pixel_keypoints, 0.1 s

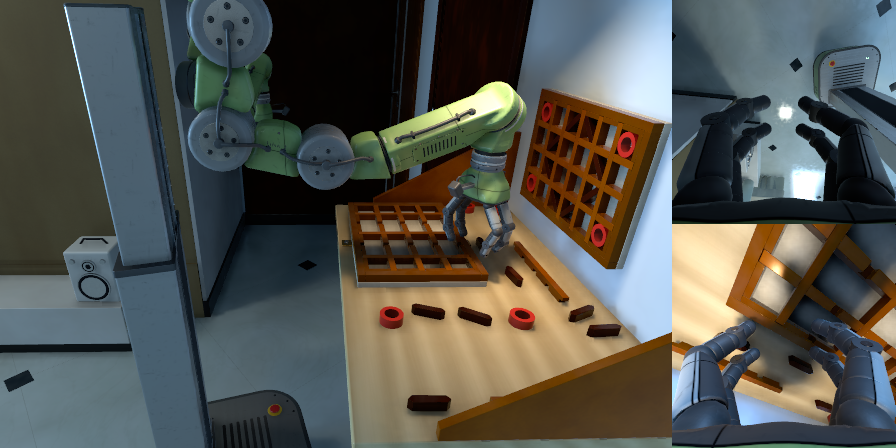R 272 31 850, -2 90 43, -58 -36 73, 62, tips 19 -39 146, 18 39 147, -18 39 147, -18 -39 147. L -240 -250 1430, -1 90 43, 11 43 -90, 30, tips 18 23 147, 18 -23 147, -18 -23 147, -18 23 147. Base. Camera 445, 1 -90 -43

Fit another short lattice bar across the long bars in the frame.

R654436505664533506624510502t500500500i500500500m500500500r500500500 L425332500427388503428384497t500500500i500500500m500500500r500500500 B500500500
